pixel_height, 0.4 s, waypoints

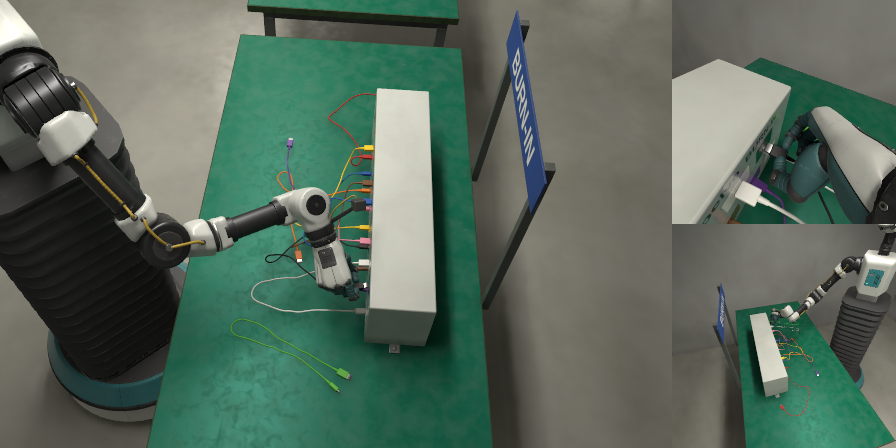R 83 1236 692, 45 89 -3, 4 -6 -100, 5, tips 20 32 107, 19 58 109, 6 46 63, -10 44 55, -22 42 51. Base. Camera 1344, 3 82 57, 100 -3 0

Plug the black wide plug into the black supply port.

R356288107500502500495t499504496i502491495m500500500r500500500l501500500 B500500500
